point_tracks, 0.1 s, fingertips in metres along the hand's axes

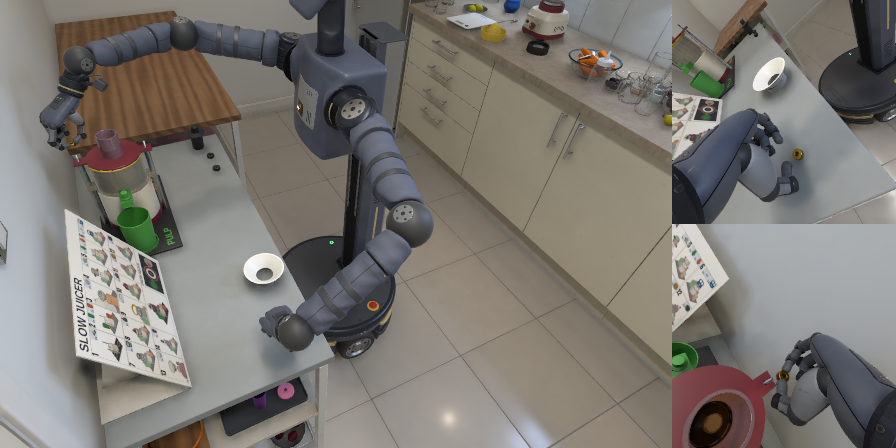R -709 -208 1162, -5 74 67, -55 54 -64, 5, tips 19 33 106, 19 59 109, 7 45 63, -10 43 56, -22 42 51. L -123 277 1064, -6 70 71, 45 66 -61, 16, tips 17 -25 106, 17 -69 108, 6 -43 74, -10 -40 66, -22 -39 60. Base. Camera 1718, 4 -72 -69
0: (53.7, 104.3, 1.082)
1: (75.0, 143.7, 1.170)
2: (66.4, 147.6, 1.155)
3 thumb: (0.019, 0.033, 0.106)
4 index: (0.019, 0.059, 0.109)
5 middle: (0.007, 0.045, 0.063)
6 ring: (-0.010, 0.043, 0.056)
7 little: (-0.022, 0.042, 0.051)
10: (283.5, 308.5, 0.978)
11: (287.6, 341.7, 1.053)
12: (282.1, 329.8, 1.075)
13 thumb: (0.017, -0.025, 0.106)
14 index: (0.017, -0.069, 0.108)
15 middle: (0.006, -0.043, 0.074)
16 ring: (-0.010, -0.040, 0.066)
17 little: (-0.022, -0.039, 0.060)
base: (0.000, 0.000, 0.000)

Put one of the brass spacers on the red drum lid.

0: (53.4, 105.0, 1.081)
1: (73.8, 144.9, 1.167)
2: (66.7, 148.0, 1.154)
3 thumb: (0.019, 0.050, 0.096)
4 index: (0.022, 0.040, 0.096)
6 ring: (-0.010, 0.043, 0.055)
10: (283.6, 308.2, 0.978)
11: (287.6, 341.3, 1.053)
12: (282.2, 329.5, 1.075)
14 index: (0.017, -0.069, 0.107)
17 little: (-0.021, -0.038, 0.059)
